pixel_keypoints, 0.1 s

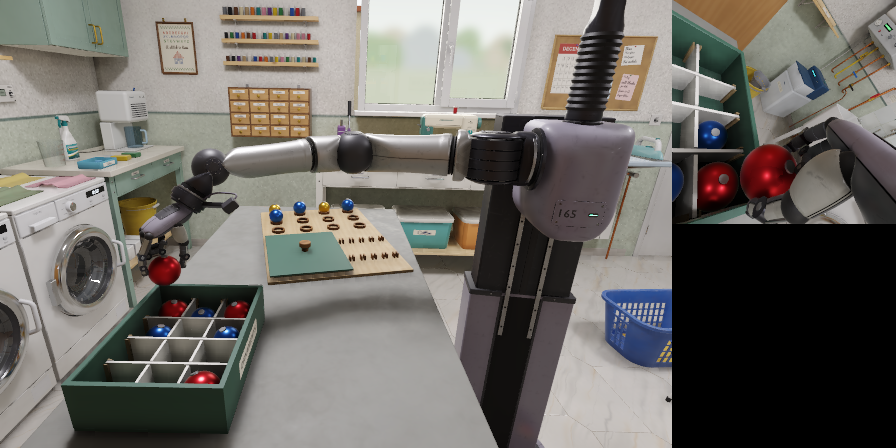R -314 77 673, -9 95 29, -73 13 -67, 35, tips 12 6 105, 12 70 105, 5 36 58, -8 35 51. Base. Camera 1315, 2 -94 -34

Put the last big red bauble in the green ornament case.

R325467500339558493316565508t500503500i500496500m500500500r500500500 B552508499
